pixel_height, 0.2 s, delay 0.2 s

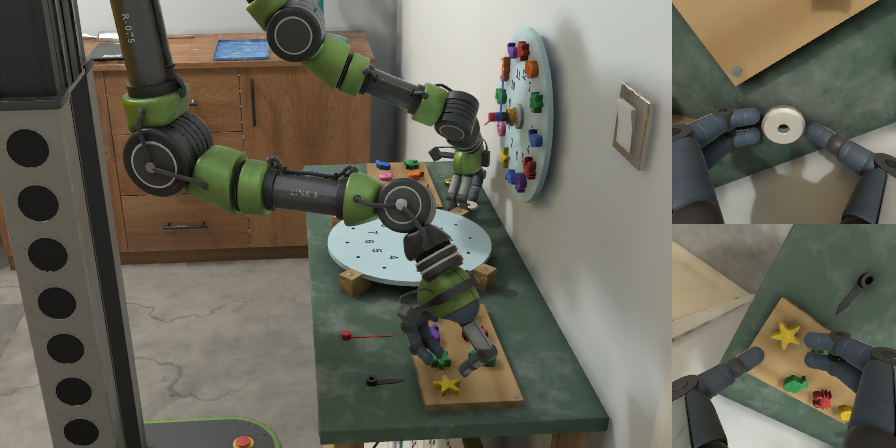R 149 678 917, 5 100 -5, -68 7 73, 39, tips 0 -28 129, 12 27 130, -12 27 130. L 270 728 1538, 3 100 -1, 51 -1 86, 46, tips 0 32 129, 12 -31 130, -12 -31 131. Base. Camera 728, 0 44 90, 100 1 0

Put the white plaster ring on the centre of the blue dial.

R448367050500500500501t500500500i500500500m500500500 L467206004499500501487t500493501i500507501m500508500 B500500500
